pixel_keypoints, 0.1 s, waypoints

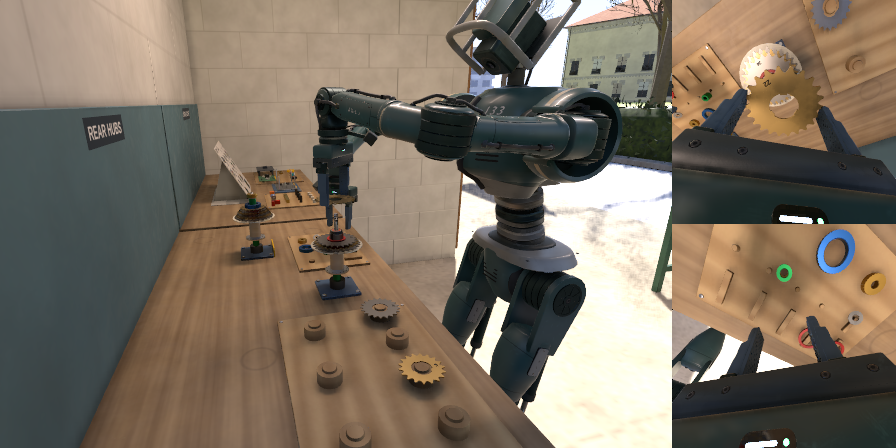R 9 -1 1234, 1 96 29, -85 -14 50, 56. L -3 -64 908, 2 96 29, -46 26 -85, 88. Base. Camera 453, -2 -95 -30

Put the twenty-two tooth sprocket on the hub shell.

R502450561511506562494502556 L498411542489493547507478535 B500500500
